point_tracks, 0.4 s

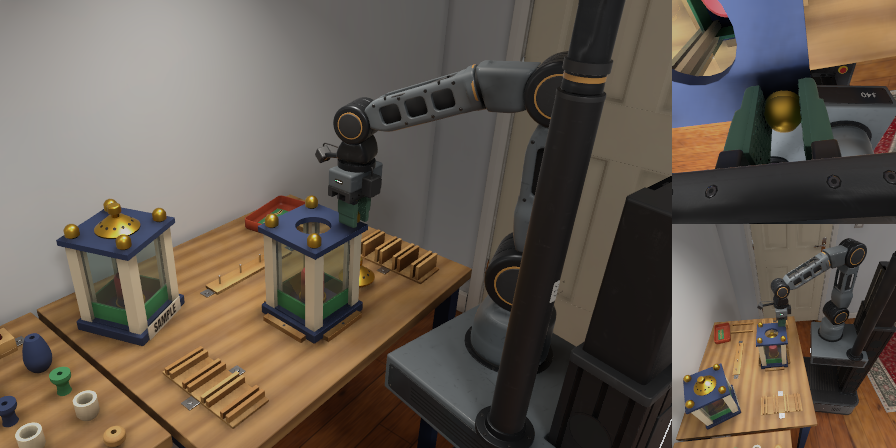R 34 -16 1103, -3 88 47, 66 -34 68, 24. Base. Camera 1516, 2 -88 -48
0: (355.8, 156.0, 1.047)
1: (345.4, 218.7, 1.088)
2: (360.0, 211.1, 1.118)
base: (0.000, 0.000, 0.000)

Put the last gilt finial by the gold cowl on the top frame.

0: (355.4, 157.4, 1.049)
1: (348.9, 217.8, 1.099)
2: (355.8, 214.5, 1.112)
